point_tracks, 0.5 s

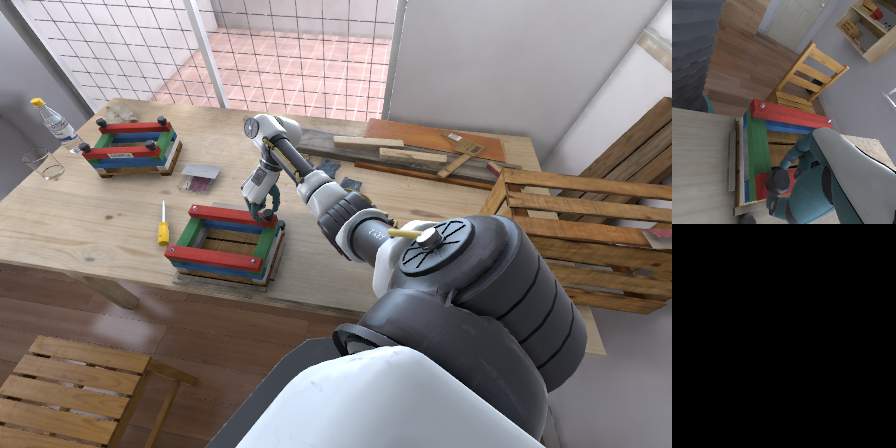R -187 -30 806, 0 59 81, -69 59 -42, 21, tips 15 22 125, 16 72 125, 6 44 74, -10 40 66, -22 39 59. Base. Head -51 54. Camera 793, 0 -59 -81
0: (257.0, 181.2, 0.709)
1: (272.3, 207.8, 0.814)
2: (260.6, 216.3, 0.797)
3: (0.015, 0.022, 0.125)
4: (0.016, 0.072, 0.125)
5: (0.006, 0.044, 0.074)
6: (-0.010, 0.040, 0.066)
7: (-0.022, 0.039, 0.059)
base: (0.000, 0.000, 0.000)
head: (-0.882, 0.939)

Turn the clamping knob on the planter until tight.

0: (257.8, 181.3, 0.708)
1: (273.5, 210.6, 0.808)
2: (261.1, 213.5, 0.803)
3: (0.015, 0.025, 0.125)
4: (0.015, 0.066, 0.125)
7: (-0.021, 0.039, 0.059)
